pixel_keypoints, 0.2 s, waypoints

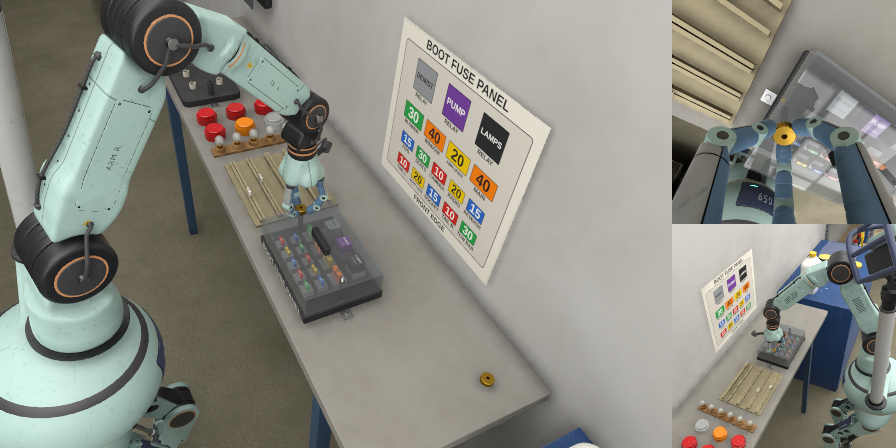R -78 -37 1164, -7 72 69, 45 64 -62, 20, tips 0 -18 146, 16 9 146, -15 9 146. Base. Camera 1753, 7 -72 -69

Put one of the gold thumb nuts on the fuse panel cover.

R465409500464469497464479503t500512495i484494492m516490491 B500500500
